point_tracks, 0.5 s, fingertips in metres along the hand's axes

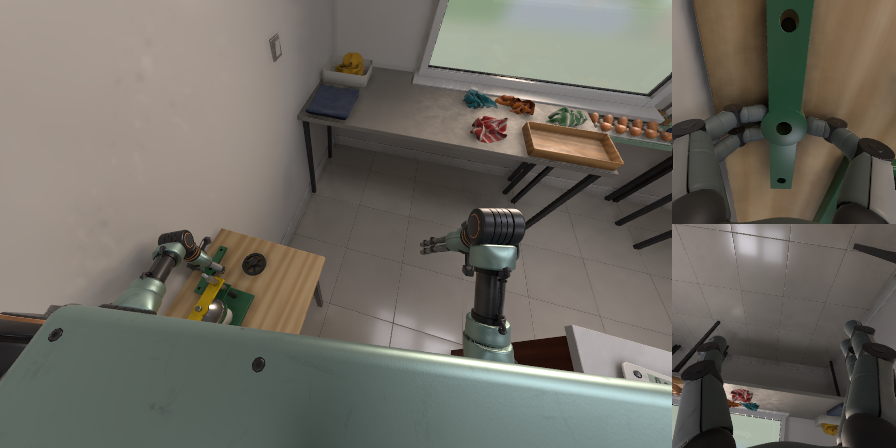R 328 73 639, 15 29 95, -98 -5 17, 126, tips 0 -75 146, 12 74 147, -12 74 147. L -486 181 883, 0 53 85, 97 21 -13, 35, tips 0 28 129, 12 -24 130, -12 -24 130. Base. Camera 843, 0 -53 -85
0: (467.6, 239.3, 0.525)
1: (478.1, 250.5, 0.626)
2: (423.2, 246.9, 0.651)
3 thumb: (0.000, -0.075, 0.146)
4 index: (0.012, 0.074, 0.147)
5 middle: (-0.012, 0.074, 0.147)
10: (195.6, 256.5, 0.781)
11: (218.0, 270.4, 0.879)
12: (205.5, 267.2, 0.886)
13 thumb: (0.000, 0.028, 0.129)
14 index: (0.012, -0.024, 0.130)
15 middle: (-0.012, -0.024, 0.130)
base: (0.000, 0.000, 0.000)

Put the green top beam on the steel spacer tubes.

0: (467.2, 239.2, 0.525)
1: (477.8, 250.4, 0.626)
2: (423.0, 246.8, 0.651)
10: (200.3, 240.9, 0.754)
11: (220.8, 257.1, 0.852)
12: (212.1, 254.1, 0.858)
13 thumb: (0.000, 0.004, 0.117)
14 index: (0.012, -0.004, 0.120)
15 middle: (-0.012, -0.003, 0.120)
